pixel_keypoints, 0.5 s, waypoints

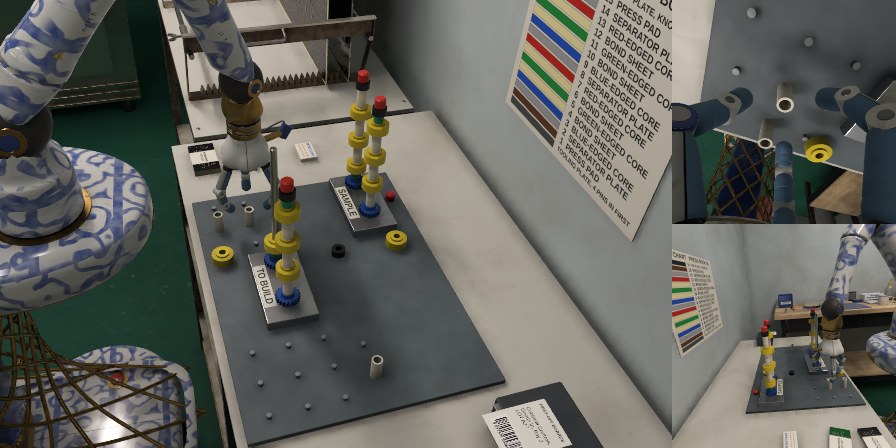R -167 -50 1290, -4 75 67, 19 66 -73, 62, tips 0 -39 146, 34 20 146, -34 19 146. Base. Camera 913, 4 -74 -67

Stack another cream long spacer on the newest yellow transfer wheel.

R409398512411457507414490516t500509500i493496500m507496500
